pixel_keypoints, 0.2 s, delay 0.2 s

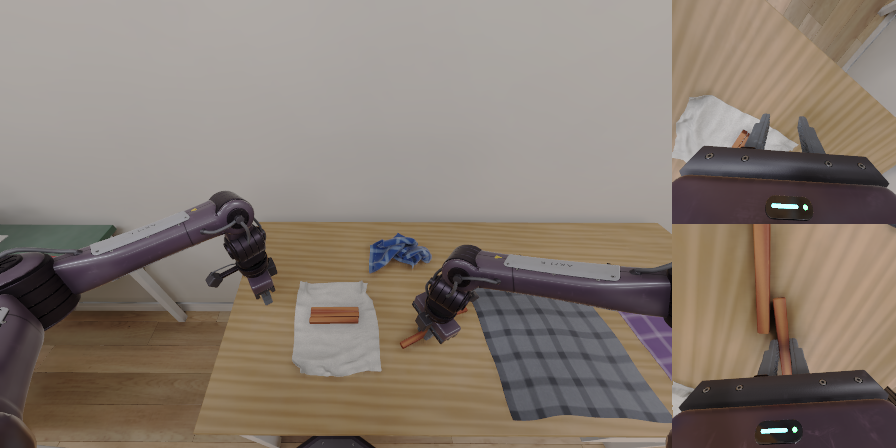R 242 292 684, 0 70 71, 42 64 -64, 15. L -191 185 675, 0 70 71, -51 -61 61, 40. Base. Head 0 45. Camera 1533, 0 -70 -71

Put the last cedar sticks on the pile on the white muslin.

R613613488595640486603654493 L418562500425589500432615500 E500500
